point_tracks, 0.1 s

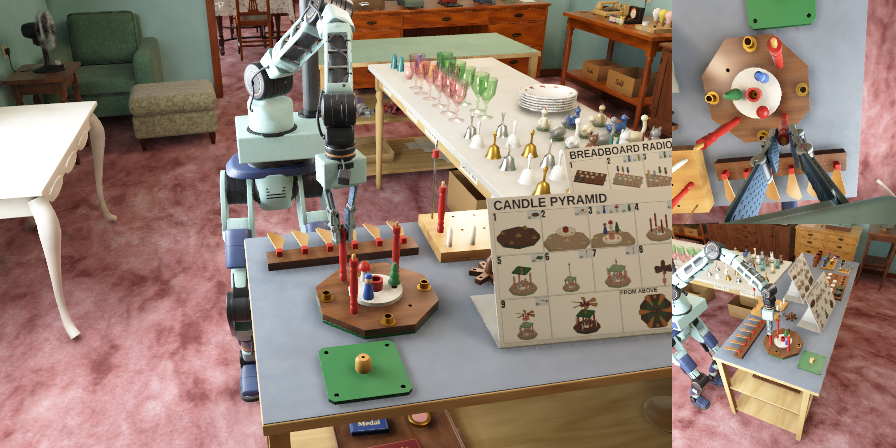R 14 18 1383, 3 89 46, -94 18 -29, 16. Base. Camera 794, -2 -89 -45
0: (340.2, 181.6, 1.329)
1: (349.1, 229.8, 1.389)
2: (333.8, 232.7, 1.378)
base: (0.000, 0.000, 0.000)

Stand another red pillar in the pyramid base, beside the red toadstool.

0: (340.2, 184.0, 1.331)
1: (347.4, 232.4, 1.390)
2: (335.5, 234.7, 1.382)
